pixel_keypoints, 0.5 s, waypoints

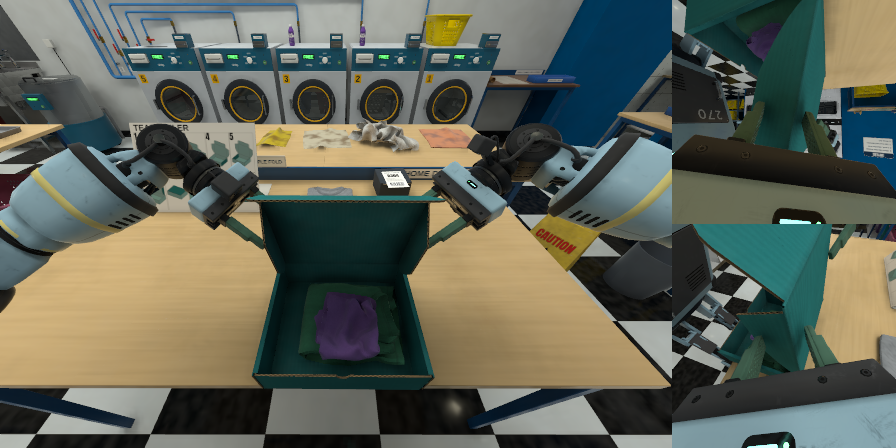R 146 7 399, -80 59 15, -44 -73 53, 56. L -116 9 404, 78 62 13, 47 -71 52, 53. Base. Head 0 42. Camera 516, 0 -74 -67

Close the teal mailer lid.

R646457455595544487571495467 L373458459444498471422543490 B500500500
